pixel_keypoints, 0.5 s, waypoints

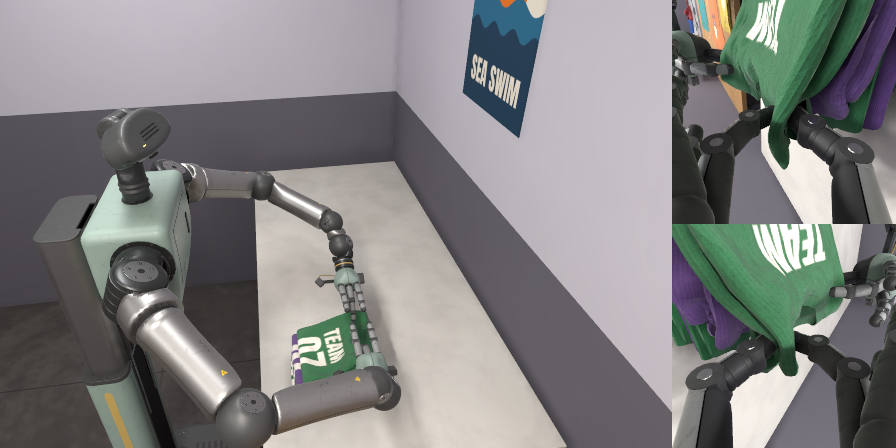R 74 356 1280, -12 -4 99, -9 -99 -5, 5, tips 0 -14 144, 23 89 140, 0 9 145, -23 87 141. L 49 272 1419, 14 88 -45, -5 47 88, 4, tips 0 11 146, 23 -85 142, 0 -11 148, -23 -80 144. Base. Camera 1939, -1 -84 -54

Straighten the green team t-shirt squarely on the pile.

R539721497529702497529692497t500508497i500501500m500491497r500502498 L511577501517634498518632504t500488494i500507503m500518492r500500500 B500500500
